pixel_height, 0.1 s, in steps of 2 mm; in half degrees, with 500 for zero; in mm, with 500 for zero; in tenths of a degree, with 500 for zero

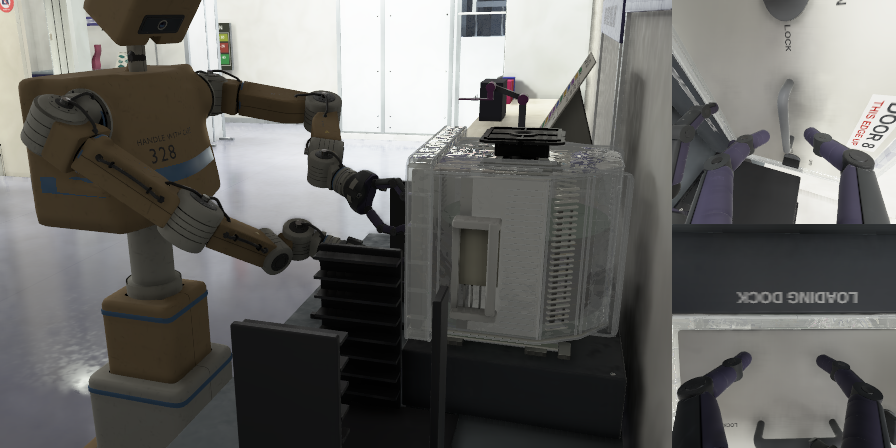R 130 485 1249, 93 25 -29, 31 -4 95, 75, tips 0 -46 146, 0 46 147. L 129 373 1287, 70 28 -66, 27 -95 -12, 39, tips 0 32 147, 0 -24 147. Base. Camera 1455, -1 29 96, 100 2 0

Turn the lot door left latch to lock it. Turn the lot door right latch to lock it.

R401271491498501497476t500513500i500487500 L401213541493498503492t500492499i500502500 B500500500
